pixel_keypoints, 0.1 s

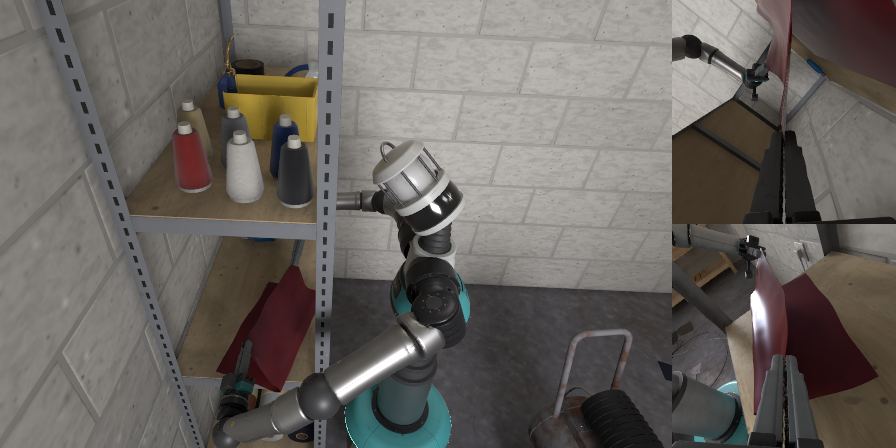R -139 128 1406, -20 91 -37, -77 10 64, 2. L -240 328 1130, 3 -66 75, -75 48 45, 2. Camera 1079, 4 -80 -61

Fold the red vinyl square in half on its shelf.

R460510502453559507451560503 L394745502400685504403682508
